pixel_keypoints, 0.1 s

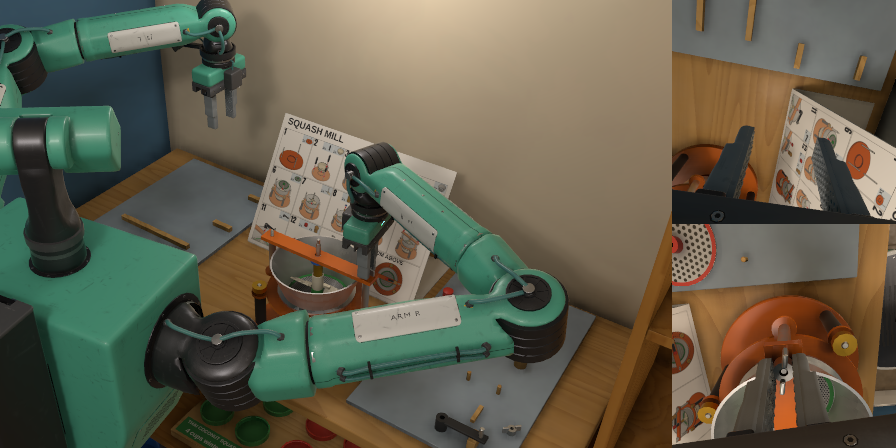R 54 78 1421, -3 81 59, -46 51 -72, 14. L -231 -218 1635, -3 81 59, 54 -48 69, 47. Base. Camera 1108, 3 -81 -58

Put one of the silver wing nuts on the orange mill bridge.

R533483501542555505517578495 L383258500 B500500500
